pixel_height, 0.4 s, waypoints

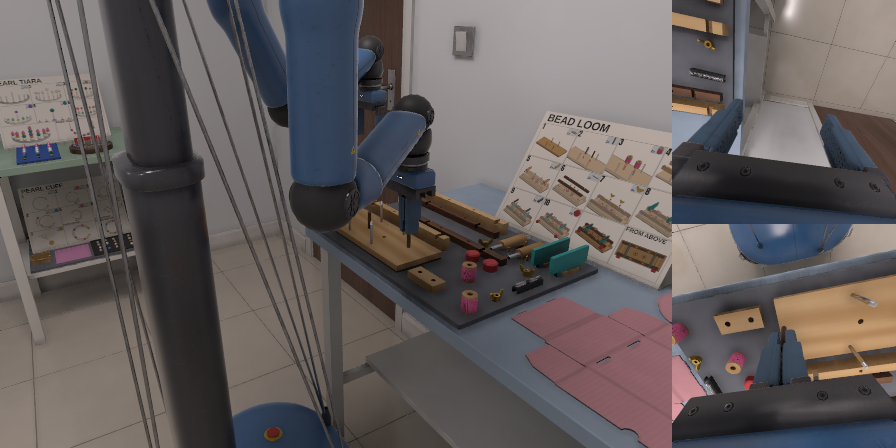R 139 409 950, 1 100 -1, -50 1 87, 7. L 87 329 1428, 0 100 0, -51 0 86, 94. Base. Camera 515, -1 39 92, 100 2 0

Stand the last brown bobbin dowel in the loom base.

R390209109500500501493 L368133186 B500500500
